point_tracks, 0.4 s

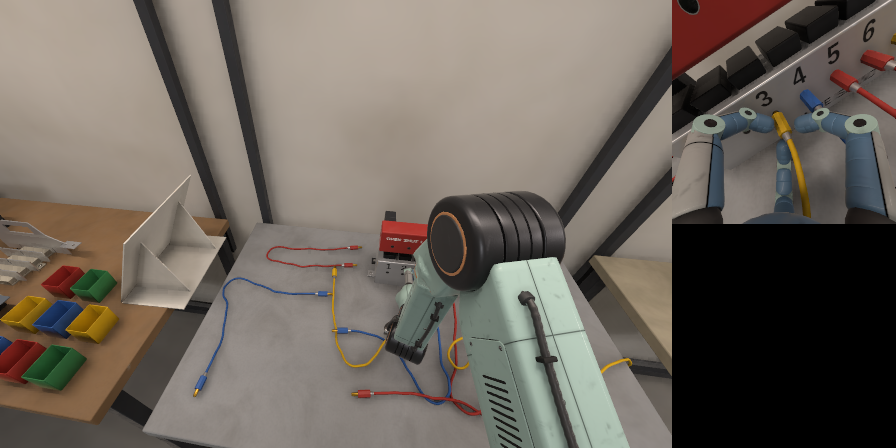R 237 171 789, 36 -28 89, 42 90 11, 26, tips 0 -21 133, 18 10 132, -19 11 133. Base. Camera 1565, 0 -75 -66
0: (412.6, 304.7, 0.682)
1: (414.1, 275.1, 0.786)
2: (420.3, 289.2, 0.791)
3: (0.000, -0.021, 0.133)
4: (0.018, 0.010, 0.132)
5: (-0.019, 0.011, 0.133)
base: (0.000, 0.000, 0.000)

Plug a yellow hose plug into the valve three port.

0: (412.6, 309.1, 0.679)
1: (414.8, 280.4, 0.784)
2: (419.6, 291.4, 0.788)
4: (0.012, 0.007, 0.132)
5: (-0.012, 0.007, 0.133)
